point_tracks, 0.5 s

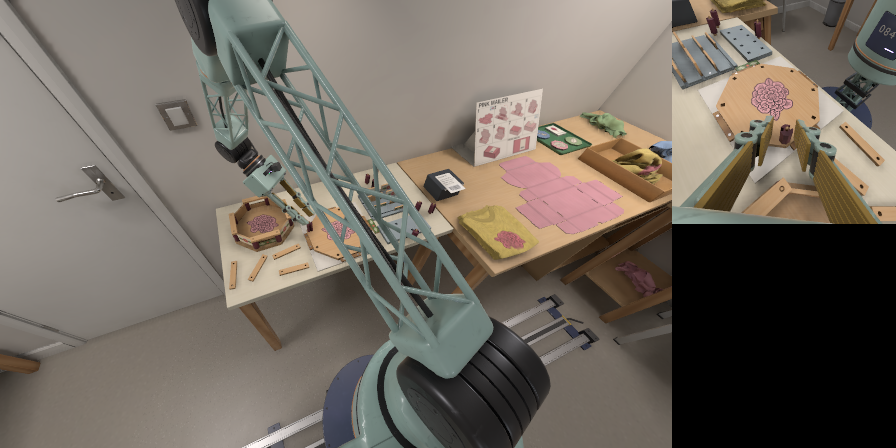R -118 -33 942, 64 66 39, -39 72 -57, 36. Camera 806, 0 -63 -78
0: (281.0, 192.0, 0.896)
1: (307.3, 209.3, 0.958)
2: (300.4, 219.6, 0.926)

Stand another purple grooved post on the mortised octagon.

0: (305.0, 164.6, 0.916)
1: (320.6, 187.6, 1.001)
2: (313.6, 196.1, 0.962)
